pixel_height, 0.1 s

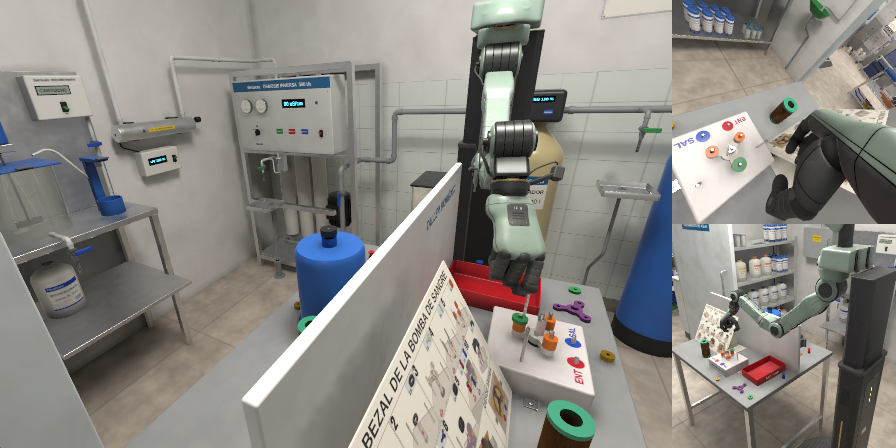R 314 361 551, -3 97 24, -10 24 -97, 23, tips 22 27 129, 23 86 130, 8 52 90, -13 48 79. Base. Camera 576, -2 38 92, 100 5 0

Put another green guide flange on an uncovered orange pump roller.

R494255263508498495499t500499500i500500500m500500499r500500500 B500500500
